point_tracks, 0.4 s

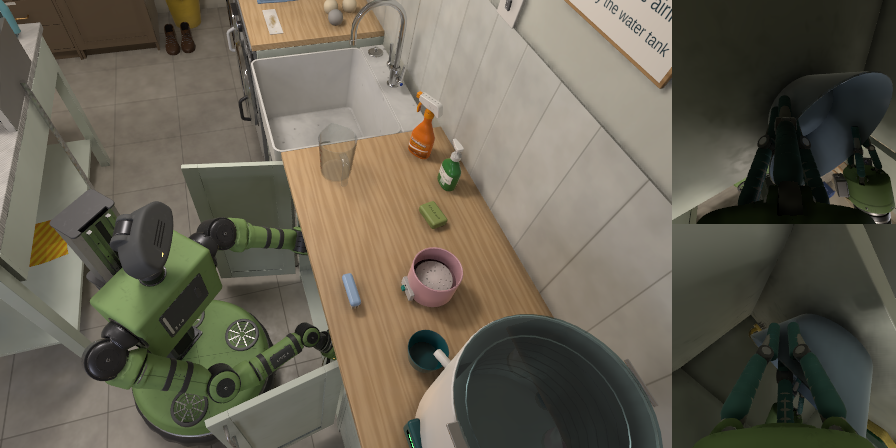R 85 440 1429, 75 44 48, -66 48 59, 12. L 175 301 1540, 4 87 49, 52 41 -75, 7. Camera 1969, 4 -58 -82
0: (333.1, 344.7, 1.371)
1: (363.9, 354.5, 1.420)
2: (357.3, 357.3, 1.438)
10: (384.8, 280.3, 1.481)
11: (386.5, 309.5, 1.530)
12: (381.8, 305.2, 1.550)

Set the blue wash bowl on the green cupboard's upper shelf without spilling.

0: (333.1, 344.7, 1.371)
1: (367.6, 352.8, 1.410)
2: (353.7, 358.8, 1.449)
10: (384.8, 280.2, 1.480)
11: (389.9, 312.4, 1.514)
12: (378.6, 302.1, 1.564)
